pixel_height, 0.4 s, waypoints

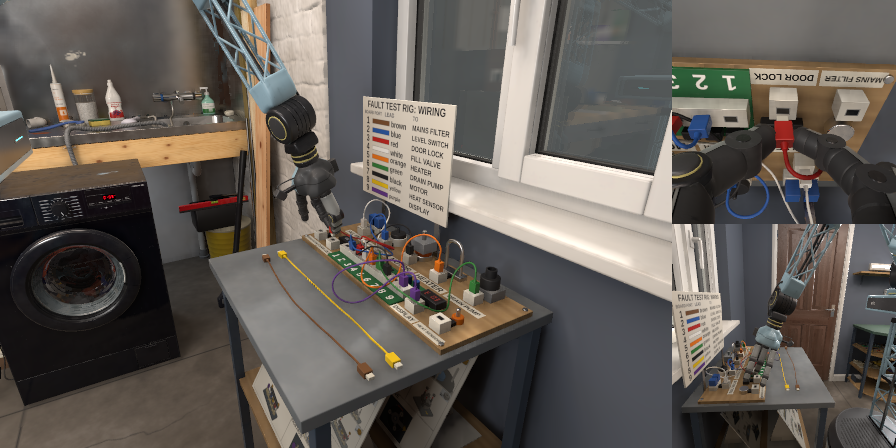R -20 367 953, 28 94 19, -47 -4 88, 9, tips 0 -17 175, 30 102 173, 0 15 178, -30 94 176. Base. Camera 447, -1 36 93, 100 2 0

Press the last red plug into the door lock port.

R331225072500500501491t500521491i500500500m500468483 B500500500
